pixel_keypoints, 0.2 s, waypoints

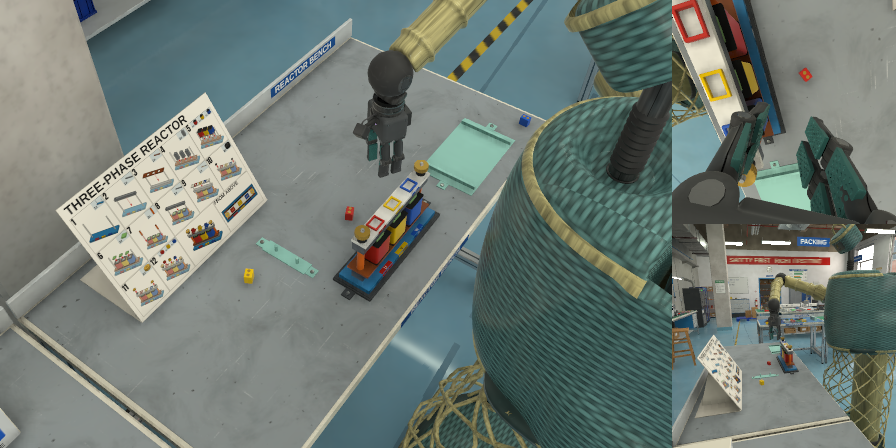R 104 -140 1492, 0 64 77, -40 -71 58, 43. Base. Camera 1253, 0 -64 -77

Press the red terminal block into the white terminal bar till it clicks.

R531353512538426513518402509 B500500500
